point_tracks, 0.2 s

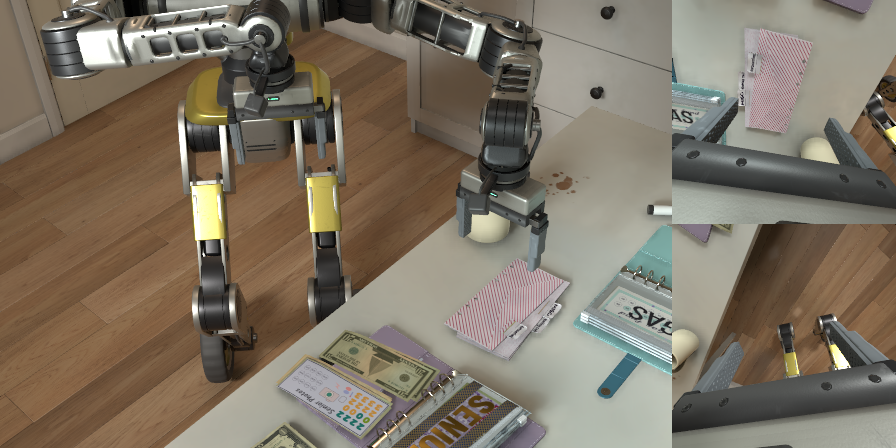R -82 -109 1346, 7 78 63, -100 7 2, 110. L 236 29 1303, 6 78 63, -73 -40 56, 110. Camera 976, -6 -77 -63
0: (271.5, 80.7, 1.271)
1: (323.4, 147.5, 1.345)
2: (237.2, 153.8, 1.347)
10: (502.0, 176.5, 1.228)
11: (461.6, 225.4, 1.339)
12: (535.7, 262.0, 1.266)

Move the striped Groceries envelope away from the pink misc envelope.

0: (271.4, 80.6, 1.271)
1: (323.3, 147.5, 1.345)
2: (237.0, 153.7, 1.347)
10: (506.8, 202.4, 1.250)
11: (466.5, 248.7, 1.362)
12: (539.7, 285.8, 1.289)
